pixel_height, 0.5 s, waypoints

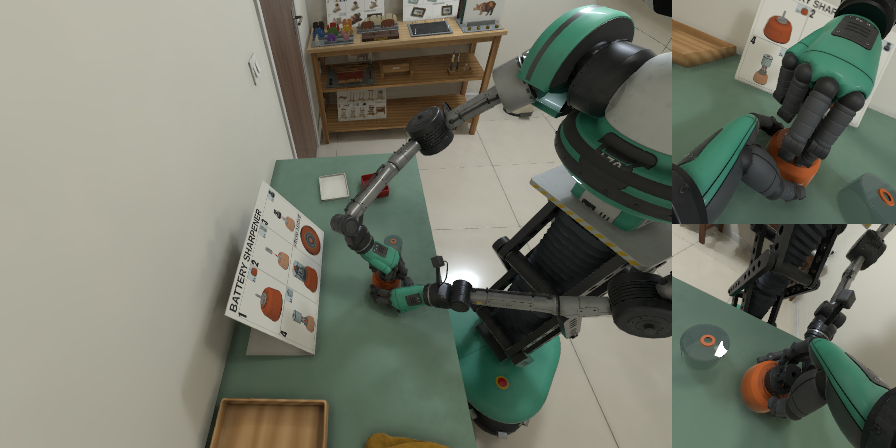R 65 785 473, 0 100 -1, 95 0 -32, 50, tips 15 14 125, 23 79 125, 7 79 125, -10 40 66, -21 39 59. L 69 837 465, -38 57 73, 89 0 46, 79, tips 16 2 124, 24 -91 126, 6 -93 126, -10 -43 56, -22 -41 51. Base. Camera 860, -8 76 64, 99 10 0

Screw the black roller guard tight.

R385270077501440500476t500509500i501497500m500496500r500500500l500500500 L386282022500500500485t502454495i498524499m500520497r500500500l501501501 B500500500
